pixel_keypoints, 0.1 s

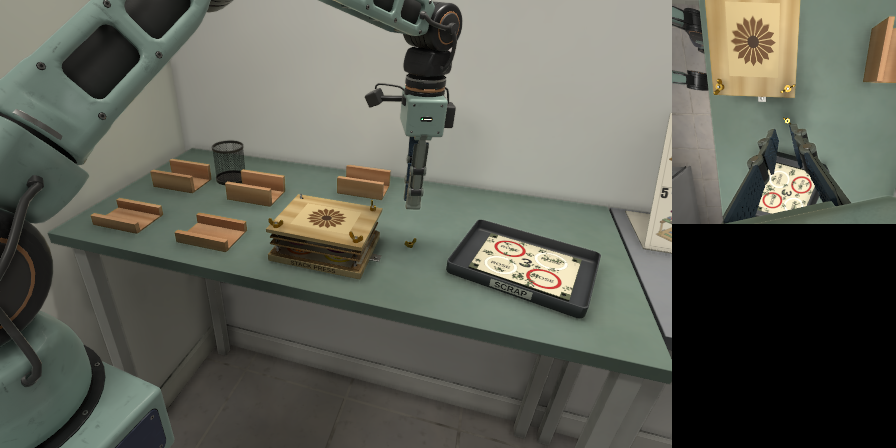R 139 -54 808, -2 87 50, 3 -50 87, 23. Base. Camera 478, 1 -86 -51

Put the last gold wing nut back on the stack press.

R584368513581470514575454513 B500500500
